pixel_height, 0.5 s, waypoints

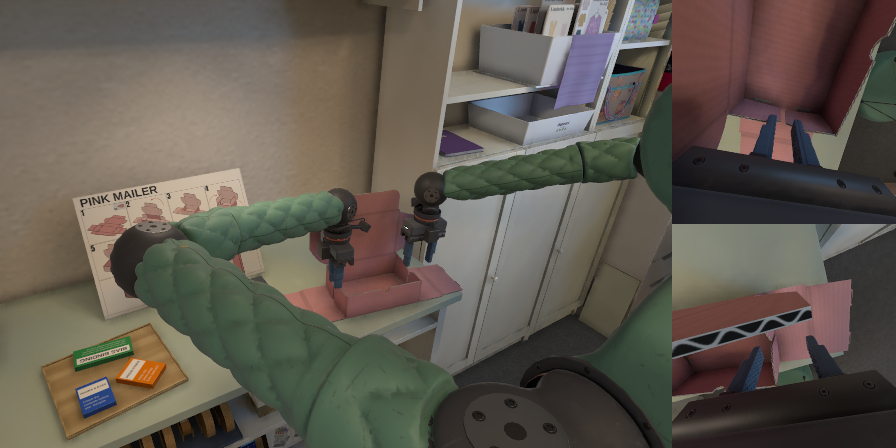R 251 697 1074, -4 100 -2, 91 5 41, 60. L 28 711 985, 1 100 -2, 37 -2 -93, 22. Base. Camera 782, 2 49 87, 100 -4 0

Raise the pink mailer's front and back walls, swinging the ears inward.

R442265043500498500500 L335281063500500500501
